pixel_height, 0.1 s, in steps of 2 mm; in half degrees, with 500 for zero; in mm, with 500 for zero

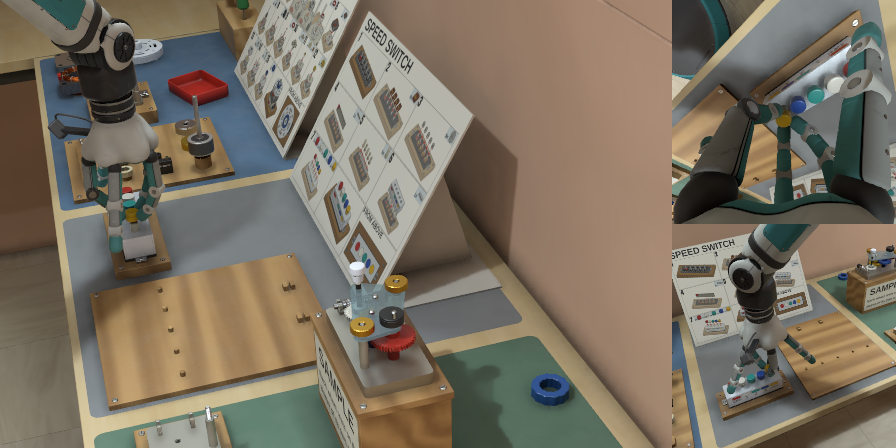R -341 757 1382, 0 100 0, 96 0 28, 15, tips 0 -16 147, 101 -33 140, 9 12 147, -9 12 147, -100 -33 140. Camera 1642, -3 50 87, 100 6 0

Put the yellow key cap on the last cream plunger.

R132212440500500500485t500509495i500500500m495494496r505493496l500500500
